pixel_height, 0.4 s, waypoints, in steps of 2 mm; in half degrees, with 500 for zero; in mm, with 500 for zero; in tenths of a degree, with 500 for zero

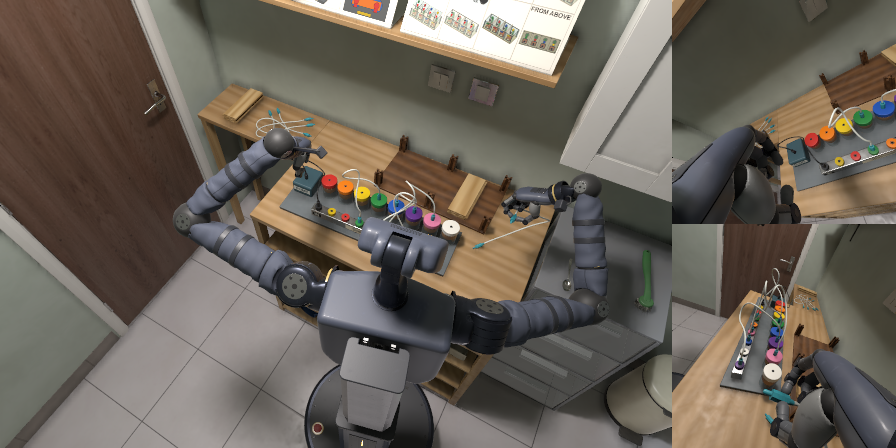R 499 1078 777, -23 96 -16, -73 -6 68, 2, tips 18 34 106, 20 57 108, 7 46 63, -10 43 56, -22 42 51. L -119 953 883, -1 100 0, -25 0 -97, 15, tips 17 -26 106, 17 -68 108, 7 -44 74, -10 -41 66, -21 -39 60. Base. Camera 2204, -2 81 58, 100 3 0

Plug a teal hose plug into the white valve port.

R516206604500500500498t500507497i500492496m500499501r500500500l500500500 L302167626500501500499t500500500i499500500m500500500r500500500l500500499 B500500500
